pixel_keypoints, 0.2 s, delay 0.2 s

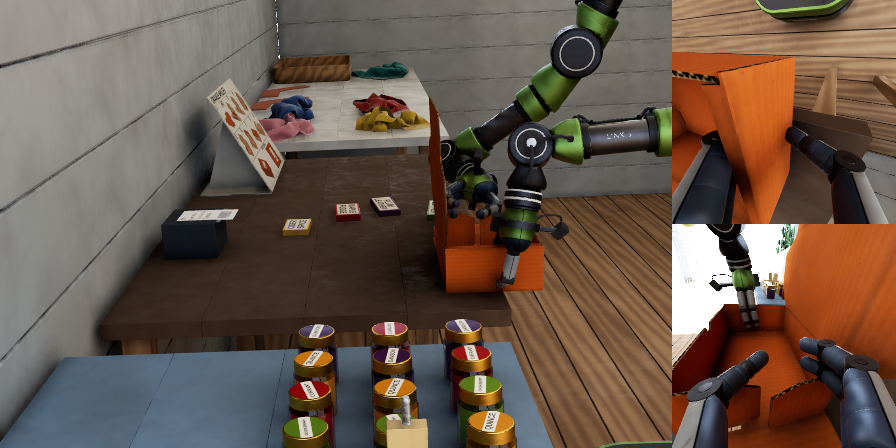R 255 -26 1748, -27 42 -86, -96 -20 20, 33, tips 0 -26 145, 12 25 146, -12 25 146. L 282 92 1542, -12 78 62, -9 61 -79, 5, tips 0 9 142, 12 -13 145, -12 -12 145. Base. Camera 1326, -5 -96 -27

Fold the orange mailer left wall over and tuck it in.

R645425490655476491612442490t500477499i500514500m500519500 L677493506662583503661573501t500495499i500503498m500507497 B500500500
